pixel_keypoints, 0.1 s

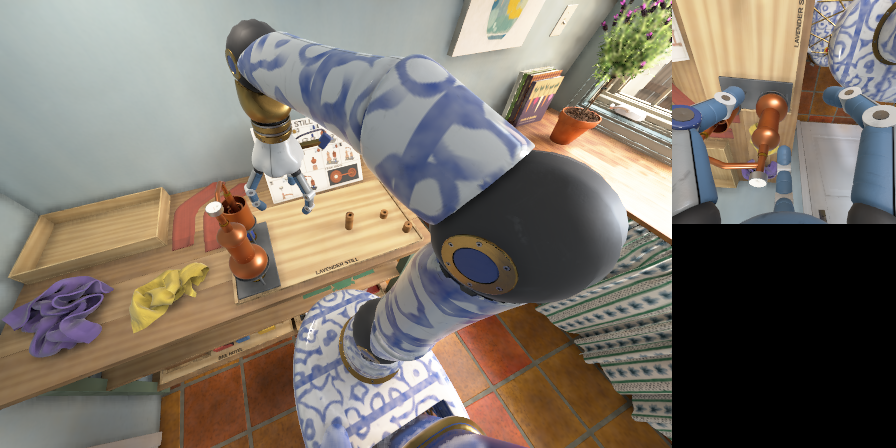R -106 -58 483, -4 59 80, -8 80 -60, 89, tips 0 -53 147, 46 26 147, -46 26 147. Base. Camera 713, 0 -61 -80

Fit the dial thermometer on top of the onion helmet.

done
